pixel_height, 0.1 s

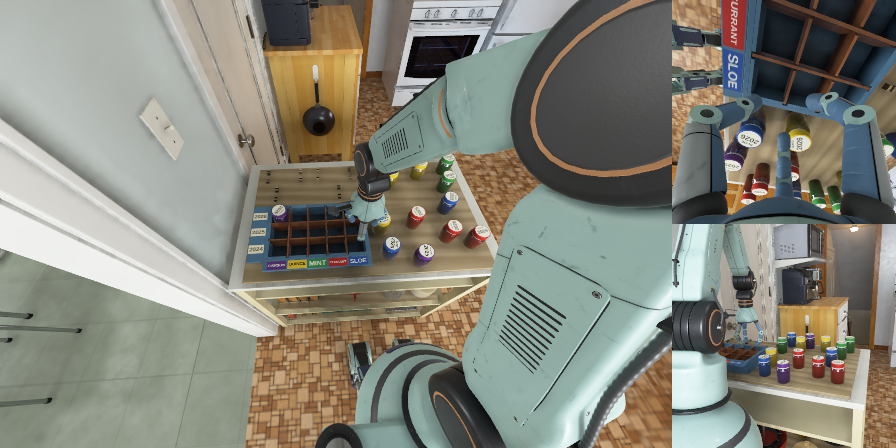R 77 555 340, -1 100 0, 20 0 98, 57, tips 0 -36 147, 32 18 147, -32 18 147. Base. Head -4 58. Camera 684, 0 85 53, 100 0 0

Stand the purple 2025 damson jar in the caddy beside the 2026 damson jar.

R379230129500500499499t500499500i500500500m500500500 B500500500 E500499
